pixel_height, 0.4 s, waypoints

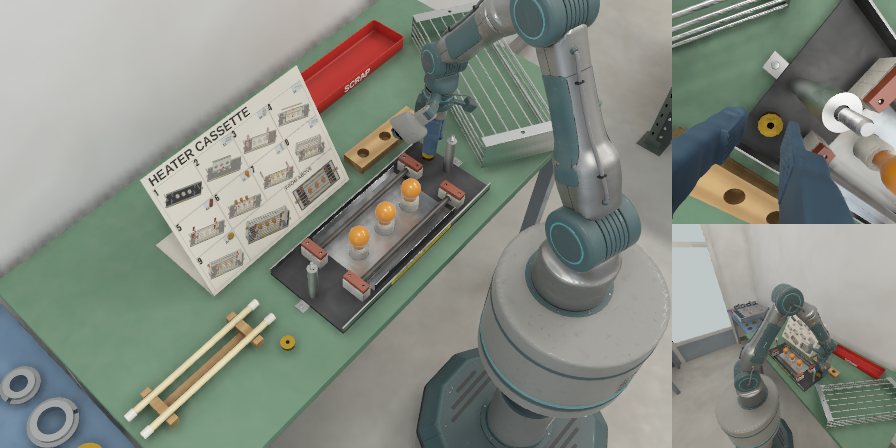R 196 1291 1128, -4 99 -12, -32 -13 -94, 38. Base. Camera 1347, -1 82 58, 100 2 0

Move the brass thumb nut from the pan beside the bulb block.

R426156031501494500500 B500500500
